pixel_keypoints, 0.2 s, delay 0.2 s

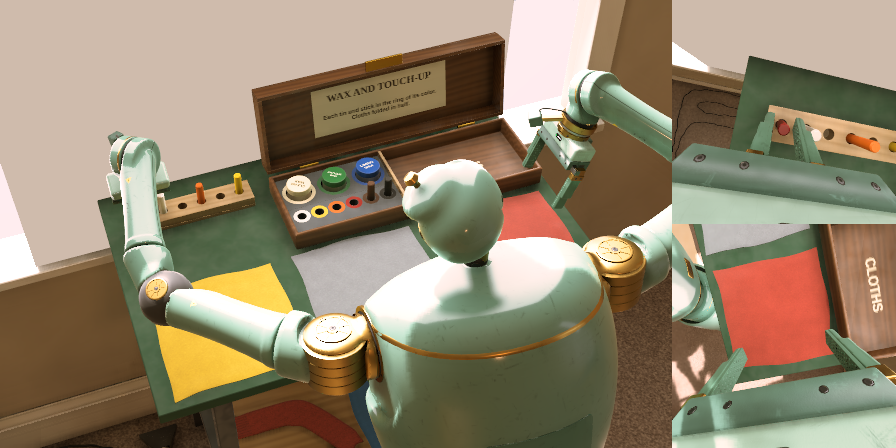R 398 -81 1934, -31 74 60, -34 -68 65, 110. L -389 -44 2018, -13 35 93, 94 -25 23, 27. Base. Camera 2272, -2 -70 -72

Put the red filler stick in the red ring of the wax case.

R734361500 L302431501313464500299469502 B500500500
